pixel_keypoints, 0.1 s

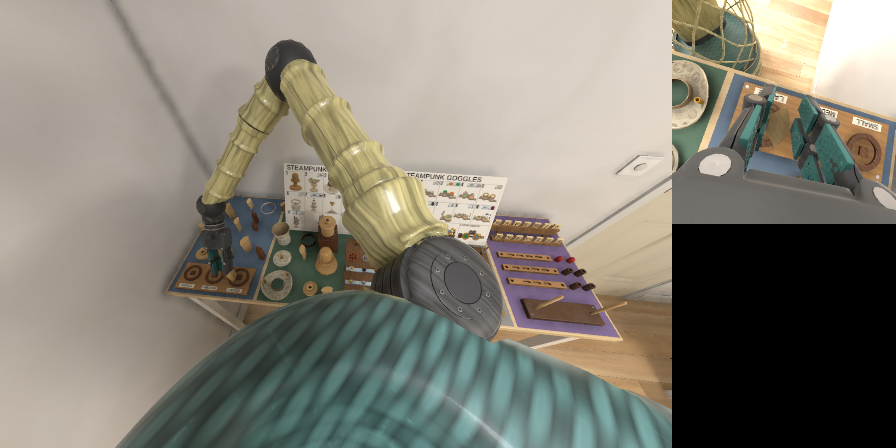R -411 159 810, 0 95 31, -100 -3 8, 29. Base. Camera 848, 0 -61 -79

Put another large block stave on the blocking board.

R378509484392556487376555488 B500500500
